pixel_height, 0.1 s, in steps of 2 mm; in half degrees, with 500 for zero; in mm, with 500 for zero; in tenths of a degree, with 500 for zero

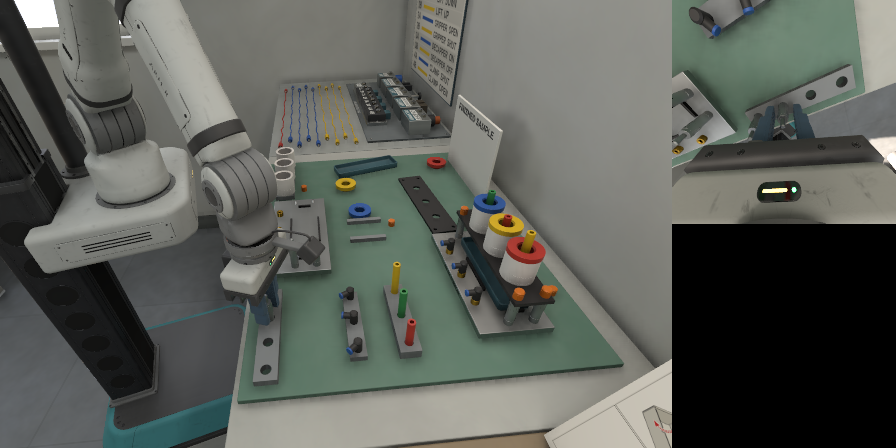R -121 435 373, 0 100 1, -27 1 -96, 26. Base. Camera 1302, -2 59 80, 100 3 0

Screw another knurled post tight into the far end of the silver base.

R266308433500500500500
